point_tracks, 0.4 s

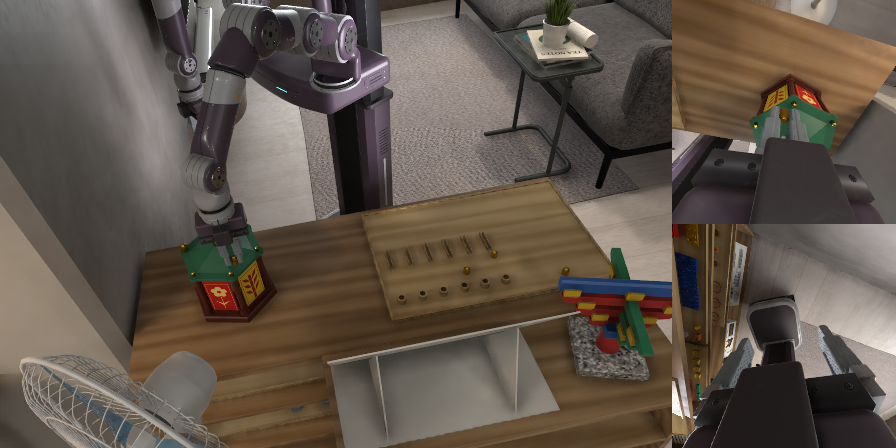R -381 -263 1507, 10 71 70, -63 -50 59, 94. L -216 68 1091, 10 71 69, -97 22 -9, 15. Base. Camera 996, -10 -71 -70
0: (191.9, 96.0, 1.423)
1: (213.5, 140.3, 1.473)
2: (194.6, 124.8, 1.541)
10: (217.8, 213.7, 1.008)
11: (224.2, 257.0, 1.090)
12: (240.6, 253.3, 1.093)
base: (0.000, 0.000, 0.000)

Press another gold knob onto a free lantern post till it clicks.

0: (192.0, 96.1, 1.423)
1: (213.5, 140.3, 1.474)
2: (194.6, 124.7, 1.541)
10: (211.3, 220.9, 1.013)
11: (221.4, 262.8, 1.095)
12: (230.8, 260.7, 1.097)
